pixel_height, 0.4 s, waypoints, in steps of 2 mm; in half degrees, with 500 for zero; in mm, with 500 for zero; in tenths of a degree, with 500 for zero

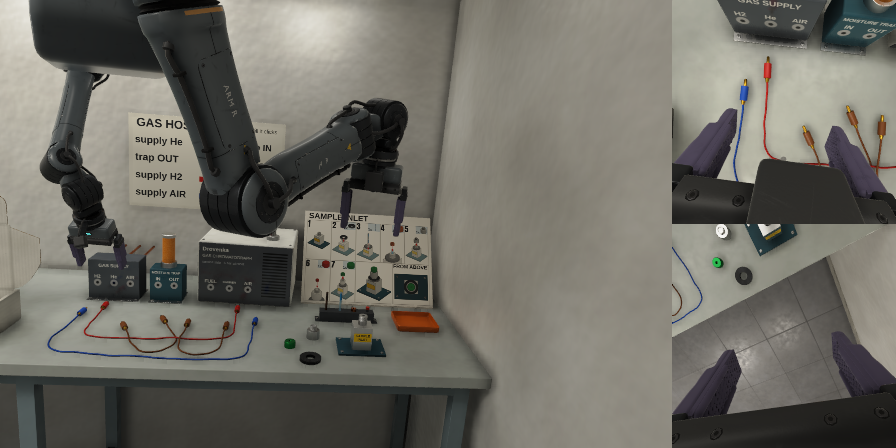R 85 203 941, -2 100 8, 98 4 -19, 94. L -567 405 1191, 0 91 40, 100 1 -1, 94. Base. Camera 1373, 2 21 98, 100 -8 0

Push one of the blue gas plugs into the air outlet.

R370224585 L095258486502492499500 B500500500
